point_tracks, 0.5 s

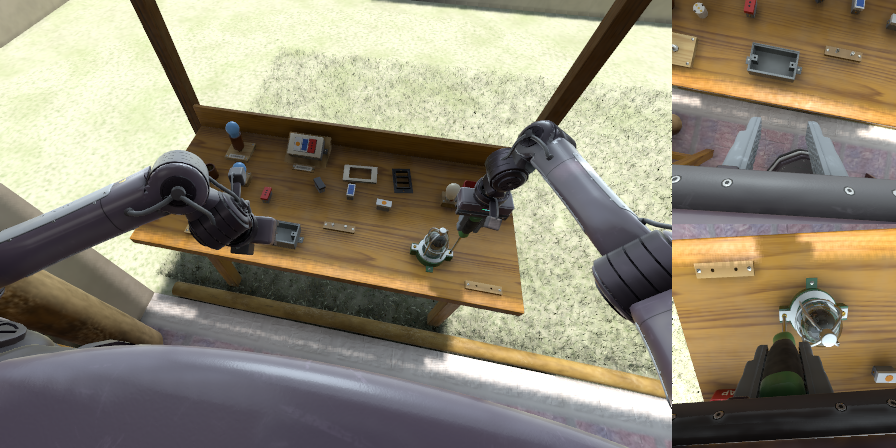R 333 6 787, 0 54 84, -99 -13 9, 29. L -161 23 660, 4 13 99, 100 8 -5, 44. Base. Head 11 57. Camera 844, 0 -54 -84
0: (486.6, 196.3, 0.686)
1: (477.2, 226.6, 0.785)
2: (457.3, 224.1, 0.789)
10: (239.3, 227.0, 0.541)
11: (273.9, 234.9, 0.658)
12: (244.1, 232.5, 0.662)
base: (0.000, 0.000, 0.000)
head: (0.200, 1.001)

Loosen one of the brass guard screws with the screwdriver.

0: (486.1, 197.3, 0.688)
1: (469.6, 224.0, 0.792)
2: (464.3, 228.1, 0.786)
10: (239.3, 226.9, 0.541)
11: (273.8, 234.9, 0.658)
12: (244.1, 232.5, 0.662)
